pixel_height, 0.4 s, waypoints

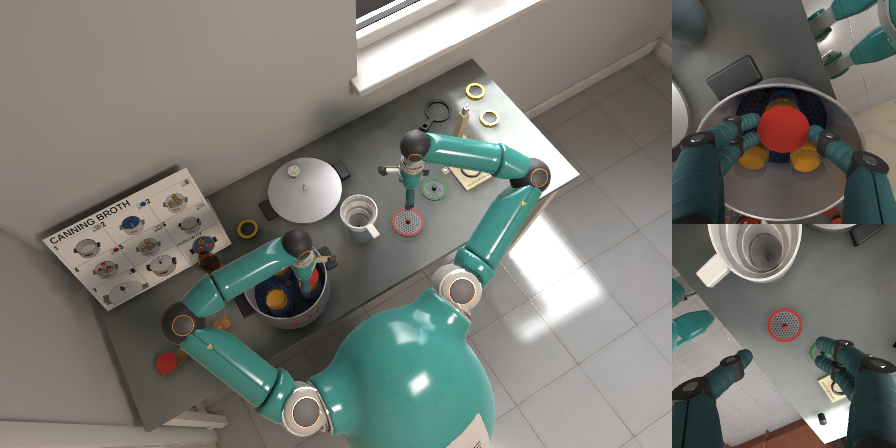R 133 1209 621, 0 100 0, -1 0 100, 69, tips 0 -44 145, 12 43 147, -12 43 147. L -145 1271 403, 0 100 0, 1 0 -100, 51, tips 0 35 145, 12 -34 146, -12 -34 147. Base. Camera 1424, -5 92 40, 100 5 0

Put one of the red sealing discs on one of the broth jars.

R406191215500500500501t500500500m500500500 L306276141500500500485t500494499i500504499m500504499 B500500500
